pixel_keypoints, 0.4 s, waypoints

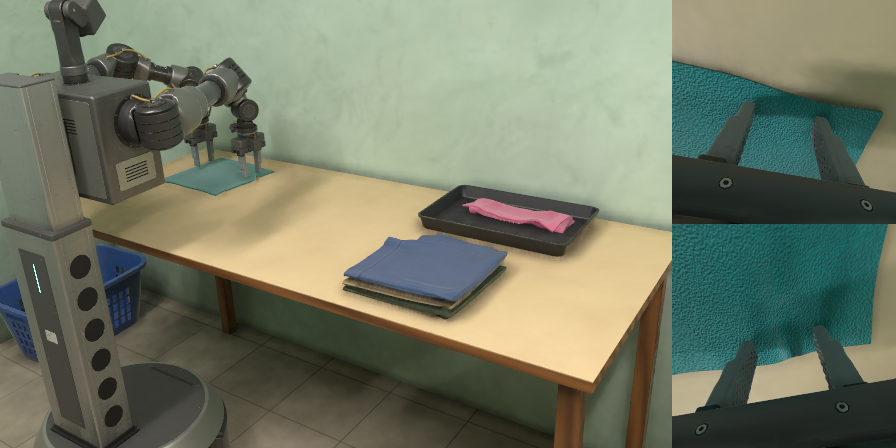R -279 -175 2404, 6 92 39, 63 -33 70, 53. L -459 -223 2542, 6 92 39, 63 -34 70, 54. Base. Camera 797, -6 -92 -39

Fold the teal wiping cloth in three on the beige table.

R411368500406425499424415502 L364354500377398501359409499 B499500500
